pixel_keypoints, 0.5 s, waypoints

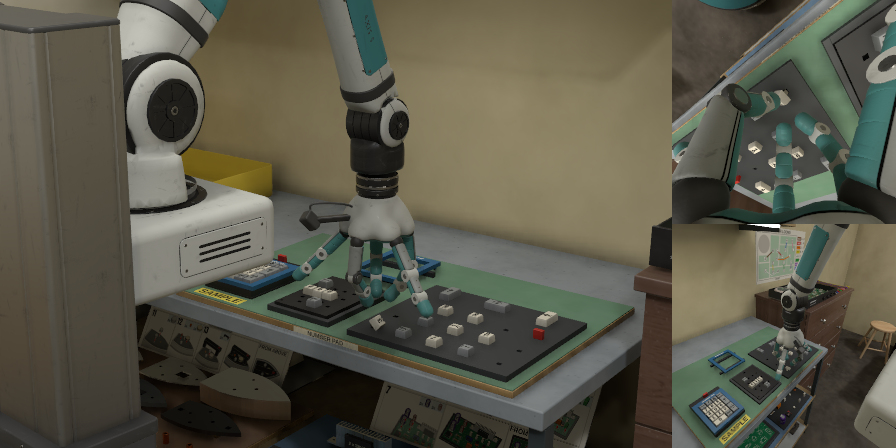R 58 99 1610, 0 96 29, 61 -23 76, 24, tips 0 -20 146, 113 -37 129, 12 16 146, -12 16 147, -109 -35 132. Base. Camera 640, 0 -96 -29

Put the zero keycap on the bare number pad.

R542519507531645506550630508i500501500m500500500r500500500l496499496 B500500500
